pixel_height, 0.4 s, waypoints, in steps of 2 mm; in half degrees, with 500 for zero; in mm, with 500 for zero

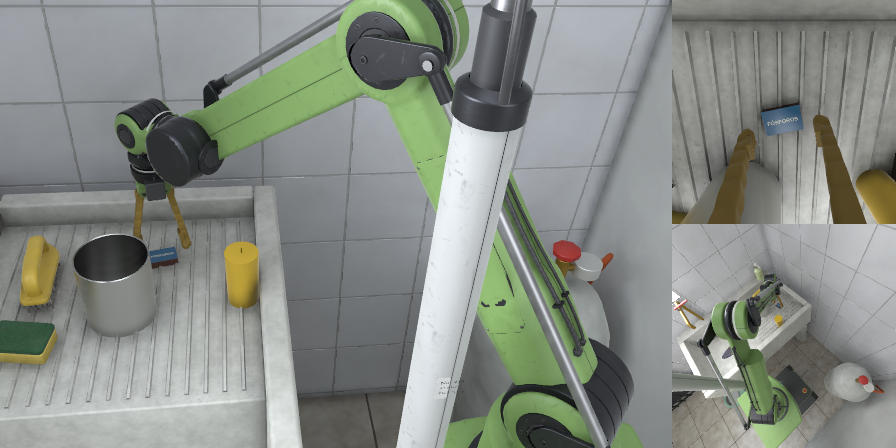R -287 847 990, 0 100 0, 94 0 33, 73. Camera 1714, 3 62 78, 100 -5 0

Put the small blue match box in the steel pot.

R162256419500500500500
